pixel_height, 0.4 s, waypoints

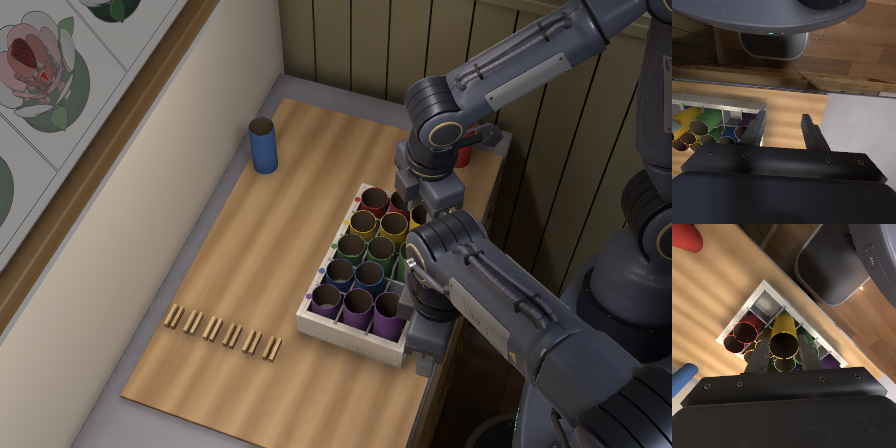R 114 1040 746, 0 100 0, 44 0 -90, 39. L 107 993 509, 0 100 0, -34 0 -94, 50. Base. Camera 1183, -1 82 58, 100 1 0

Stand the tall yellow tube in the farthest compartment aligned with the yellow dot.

R422220132500500500495 L430347190 B500500500
